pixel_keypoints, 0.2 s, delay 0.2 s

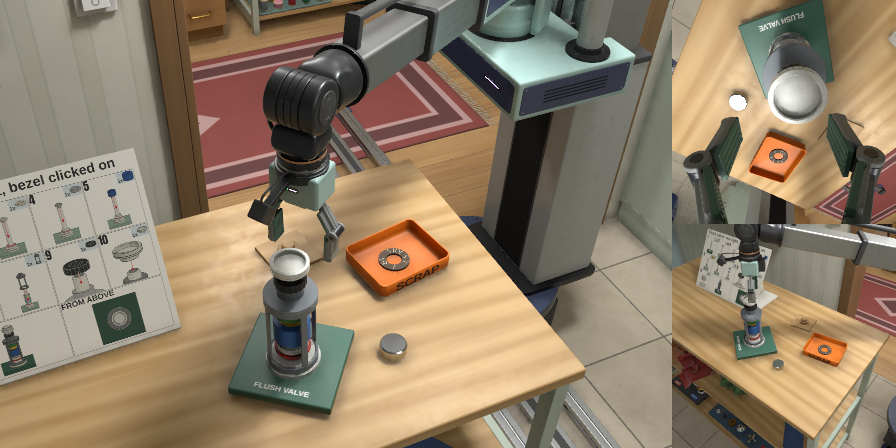R -45 24 1127, -1 75 66, -88 -32 34, 74. Camera 1021, 1 -75 -66

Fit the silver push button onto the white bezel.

R531441546557552545501527539
